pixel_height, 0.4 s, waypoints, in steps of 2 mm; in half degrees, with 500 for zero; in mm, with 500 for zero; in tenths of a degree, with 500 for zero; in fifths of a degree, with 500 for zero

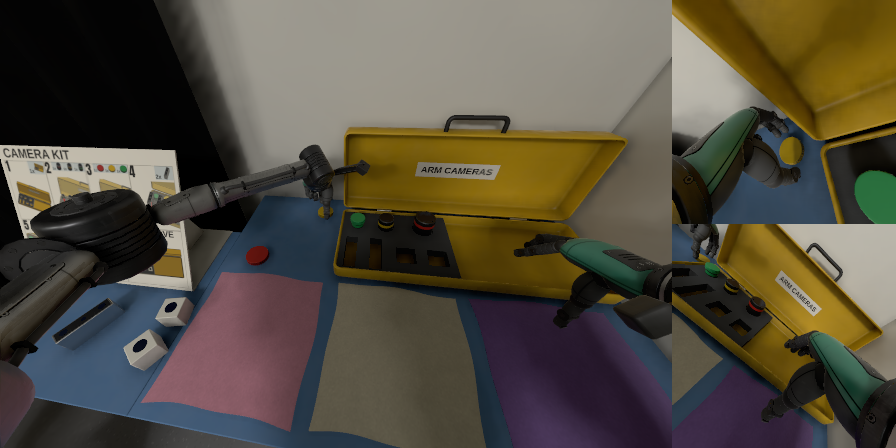R 331 339 204, -2 98 21, -2 -21 98, 96, tips 15 -12 123, 21 106 124, 4 106 125, -13 107 122, -28 104 102. L -45 420 520, 0 100 0, 13 0 -99, 58, tips 15 -10 124, 24 -83 126, 6 -84 125, -10 -40 66, -21 -39 59. Base. Head 8 30. Camera 1207, -2 69 73, 100 3 0

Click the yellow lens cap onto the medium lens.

Rt500500500i500500500r500500500 L325209388500500500501t500500500i500500500m500500500r500500500l500500500 B500500500 E500500
